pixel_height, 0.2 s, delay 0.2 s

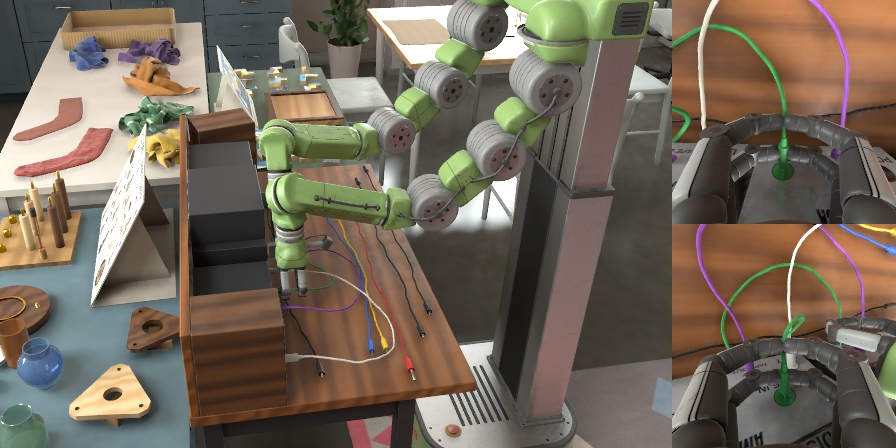R -108 938 1409, 7 93 -37, 17 -37 -91, 0, tips 19 -7 130, 18 7 131, -18 10 129, -18 -10 129. L -87 980 1292, 1 100 0, 18 0 -98, 0, tips 18 7 131, 18 -7 131, -18 -11 129, -18 10 129. Base. Camera 1022, 1 53 85, 100 -1 0

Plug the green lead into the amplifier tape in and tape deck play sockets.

R280246087500500500501t500515489i500476481m500479485r500522485 L286291046500500500500t501485488i500524481m500521485r500479485 B500500500
